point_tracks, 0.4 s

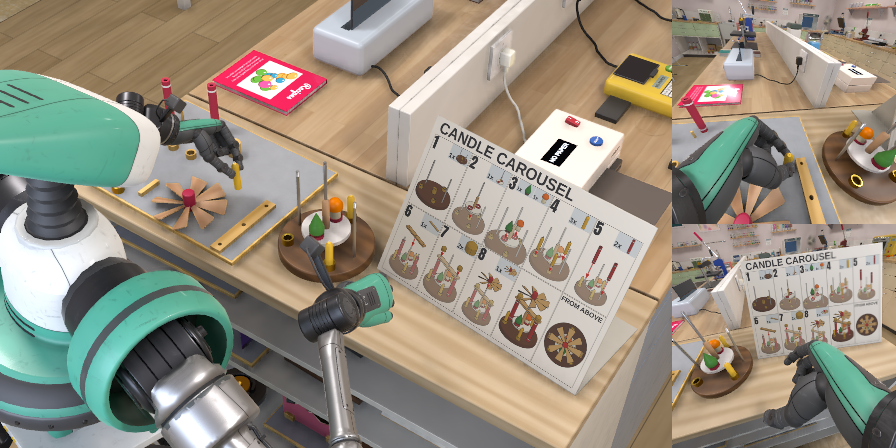R 26 111 1585, -27 13 95, 91 -29 30, 51, tips 15 1 124, 15 92 126, 6 44 74, -10 40 66, -21 39 60. L -190 -105 1846, 57 78 28, -49 59 -64, 2, tips 15 -34 124, 17 -58 125, 6 -44 63, -10 -42 56, -22 -42 51. Base. Camera 1277, -1 -74 -68
0: (374.1, 286.8, 1.471)
1: (330.7, 299.3, 1.574)
2: (371.2, 285.3, 1.596)
3: (0.015, 0.001, 0.124)
4: (0.015, 0.092, 0.126)
5: (0.006, 0.044, 0.074)
6: (-0.010, 0.040, 0.066)
7: (-0.021, 0.039, 0.060)
10: (193.7, 114.6, 1.813)
11: (229.5, 169.8, 1.839)
12: (236.0, 163.4, 1.853)
13: (0.015, -0.034, 0.124)
14: (0.017, -0.058, 0.125)
15: (0.006, -0.044, 0.063)
16: (-0.010, -0.042, 0.056)
17: (-0.022, -0.042, 0.051)
base: (0.000, 0.000, 0.000)

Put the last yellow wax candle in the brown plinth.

0: (374.2, 286.8, 1.471)
1: (330.9, 299.2, 1.575)
2: (371.2, 285.3, 1.596)
5: (0.006, 0.044, 0.075)
6: (-0.010, 0.039, 0.066)
10: (227.5, 138.4, 1.754)
11: (263.5, 195.4, 1.780)
12: (269.7, 189.2, 1.793)
13: (0.017, -0.050, 0.119)
14: (0.019, -0.043, 0.120)
15: (0.006, -0.045, 0.063)
16: (-0.011, -0.043, 0.055)
17: (-0.022, -0.041, 0.051)
